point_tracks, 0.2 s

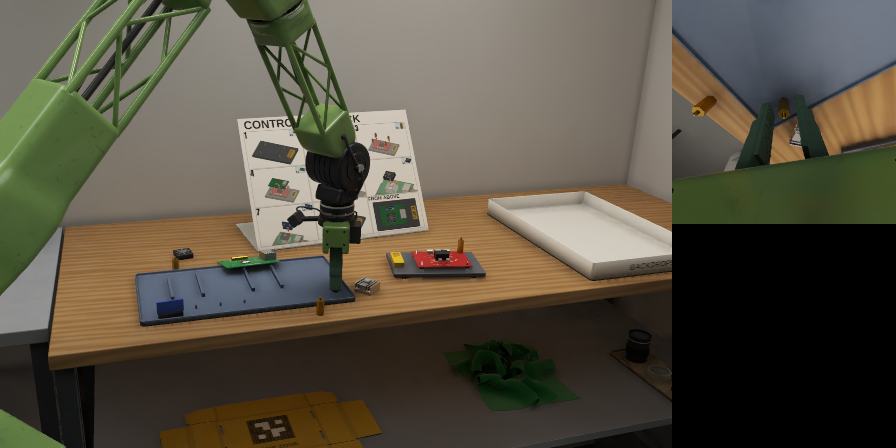R 0 119 1368, -2 94 33, 3 -33 94, 28. Base. Camera 1402, 2 -94 -33
0: (335.7, 225.9, 1.328)
1: (334.4, 290.4, 1.346)
2: (335.2, 280.2, 1.390)
base: (0.000, 0.000, 0.000)

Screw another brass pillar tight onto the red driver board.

0: (335.8, 229.1, 1.330)
1: (334.3, 293.5, 1.348)
2: (335.3, 283.1, 1.392)
